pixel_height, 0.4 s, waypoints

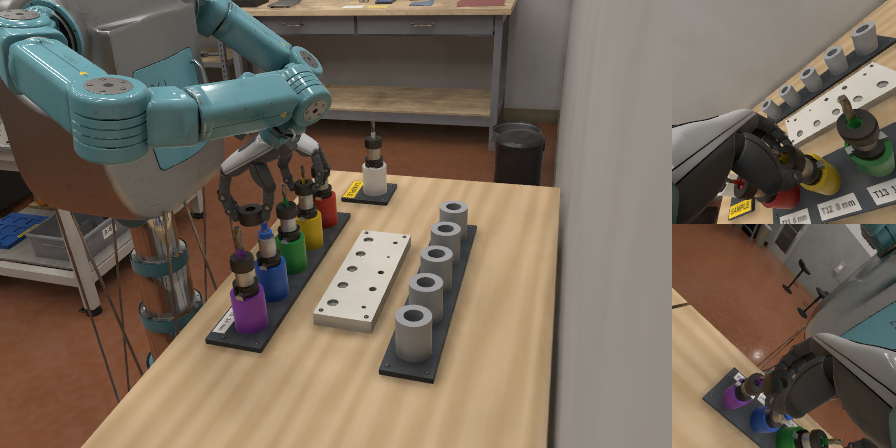R -170 460 921, 1 100 0, -96 0 28, 33, tips 15 23 124, 25 70 125, 5 71 125. L -102 547 1208, 0 100 0, -100 0 9, 33, tips 15 -23 124, 24 -70 125, 5 -71 124. Base. Camera 702, -3 47 88, 100 6 0

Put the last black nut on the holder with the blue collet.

R257195234500432500485t503531489i498484495m500485494 L303184155500500500486t503470490i498515496m500514495 B500500500
